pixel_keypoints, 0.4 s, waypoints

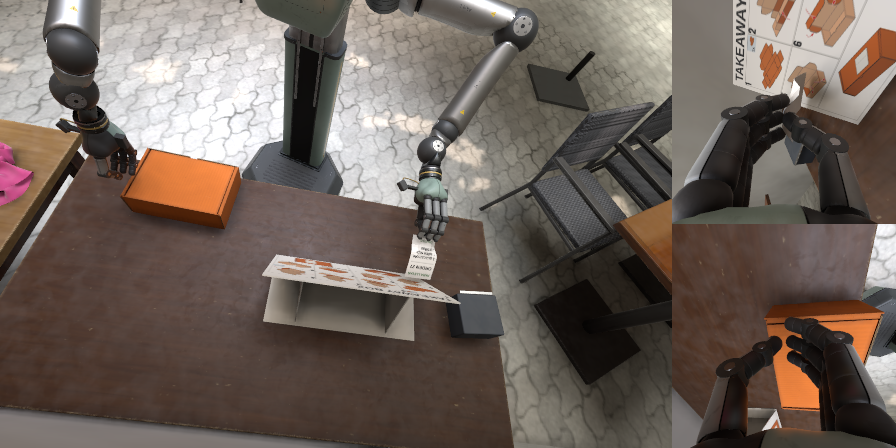R -556 -136 809, -18 55 82, 13 -81 57, 3, tips 0 -11 145, 23 10 147, 0 10 146, -23 9 146. L 236 27 814, -11 97 -20, -28 17 95, 0, tips 0 7 144, 23 -3 145, 0 -7 147, -23 -4 145. Base. Camera 883, 16 -46 -87

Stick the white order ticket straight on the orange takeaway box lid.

R265366500281427497288413503t500500500i500500500m500500500r500500500 L540430458532499478536499477t500497499i500500500m500506497r500500500 B500500500
